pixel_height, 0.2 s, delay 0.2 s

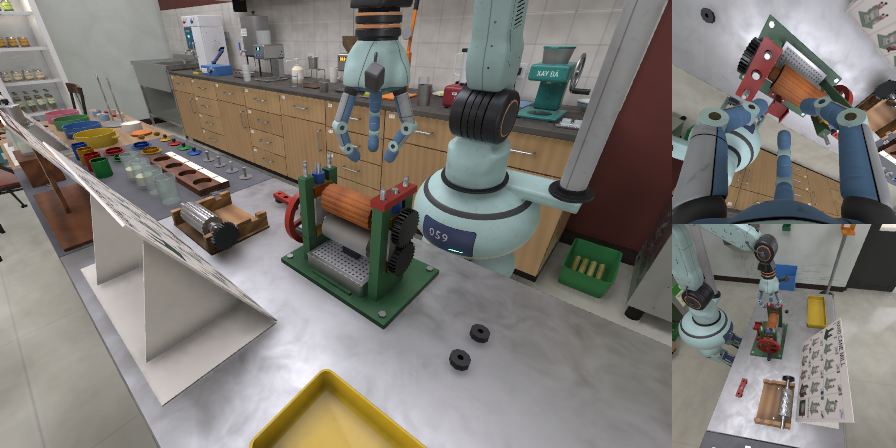R 55 160 483, 0 100 2, -79 -1 61, 43, tips 0 -29 147, 26 15 147, -25 15 147. Base. Camera 424, -1 52 85, 100 1 0

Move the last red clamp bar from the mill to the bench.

R392157263499511500499i500500500m500500500 B500500500
